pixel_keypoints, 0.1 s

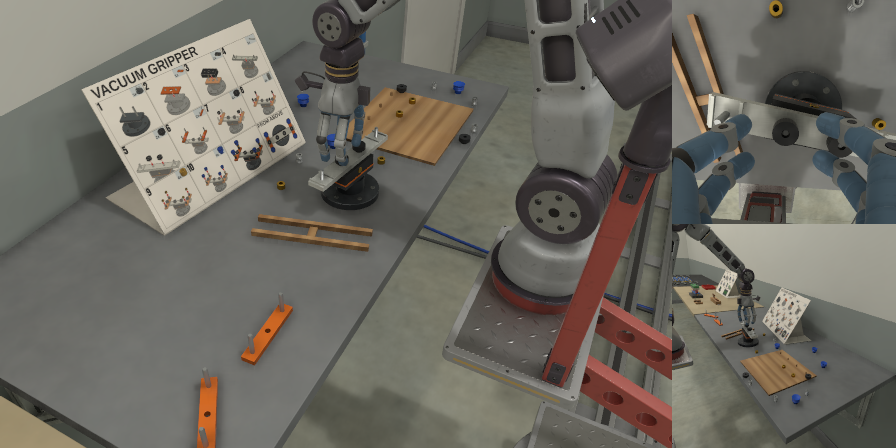R 10 -150 1131, 0 76 65, 36 -61 71, 54, tips 19 -34 147, 18 35 146, -18 34 147, -18 -35 146. Base. Camera 750, 0 -76 -65

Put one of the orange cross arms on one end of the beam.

R501303474495403476505374475t500500500i500499500m500500500r500501500 B500500500
